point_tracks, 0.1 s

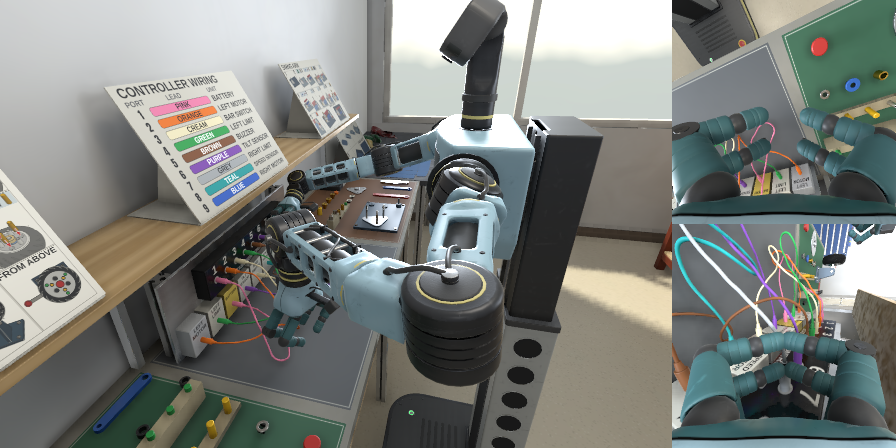R -167 31 1125, -18 77 -61, -15 -63 -76, 0, tips 19 -5 107, 19 5 108, -19 7 110, -19 -7 110. L -62 212 687, 3 90 44, -63 36 -69, 26, tips 19 21 109, 19 -21 109, -19 -21 109, -19 21 109. Base. Camera 660, -4 -90 -44
0: (290.4, 203.9, 1.198)
1: (281.3, 235.1, 1.133)
2: (279.5, 231.1, 1.118)
3: (0.019, -0.005, 0.107)
4: (0.019, 0.005, 0.108)
5: (-0.019, 0.007, 0.110)
6: (-0.019, -0.007, 0.110)
10: (296.4, 283.5, 0.633)
11: (292.8, 343.8, 0.671)
12: (310.0, 329.5, 0.702)
13: (0.019, 0.021, 0.109)
14: (0.019, -0.021, 0.109)
15: (-0.019, -0.021, 0.109)
16: (-0.019, 0.021, 0.109)
base: (0.000, 0.000, 0.000)

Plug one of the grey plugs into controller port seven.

0: (290.1, 203.6, 1.197)
1: (281.1, 234.8, 1.132)
2: (279.3, 230.8, 1.117)
3: (0.019, 0.002, 0.101)
4: (0.019, -0.007, 0.097)
5: (-0.019, -0.007, 0.096)
6: (-0.019, 0.007, 0.097)
10: (296.1, 283.5, 0.634)
11: (292.5, 343.8, 0.671)
12: (309.8, 329.5, 0.703)
15: (-0.019, -0.020, 0.109)
